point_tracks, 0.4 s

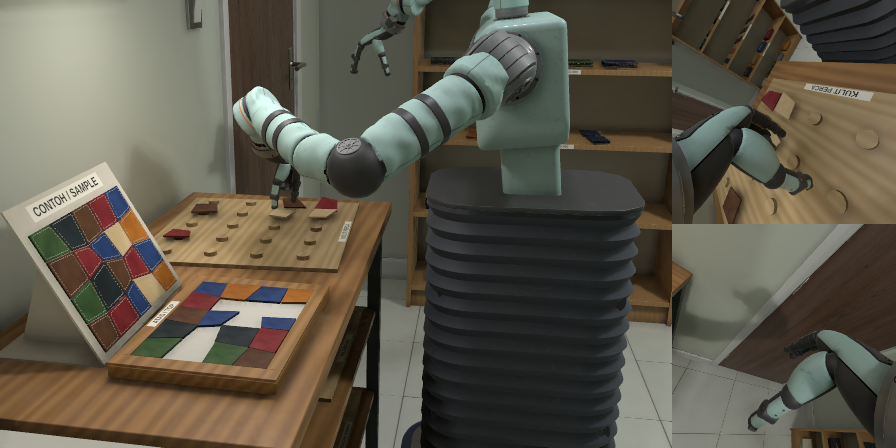R 86 -383 1904, 0 95 30, -81 -18 55, 81, tips 13 -10 103, 18 89 104, 3 90 105. L -101 -47 1489, -9 96 25, -44 19 -88, 40, tips 13 -4 105, 13 -75 106, 5 -37 62. Base. Camera 486, 0 -95 -30
0: (370.1, 20.3, 1.868)
1: (386.5, 71.2, 1.876)
2: (352.7, 68.5, 1.932)
3: (0.013, -0.010, 0.103)
4: (0.018, 0.089, 0.104)
5: (0.003, 0.090, 0.105)
10: (288.1, 138.4, 1.459)
11: (275.7, 201.7, 1.463)
12: (291.0, 196.7, 1.515)
13: (0.013, -0.004, 0.105)
14: (0.013, -0.075, 0.106)
15: (0.005, -0.037, 0.062)
base: (0.000, 0.000, 0.000)

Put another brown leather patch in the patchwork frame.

0: (370.2, 20.4, 1.868)
1: (386.5, 71.3, 1.877)
2: (352.8, 68.7, 1.932)
10: (295.1, 132.4, 1.557)
11: (275.0, 188.2, 1.583)
12: (298.0, 185.7, 1.620)
13: (0.013, -0.003, 0.105)
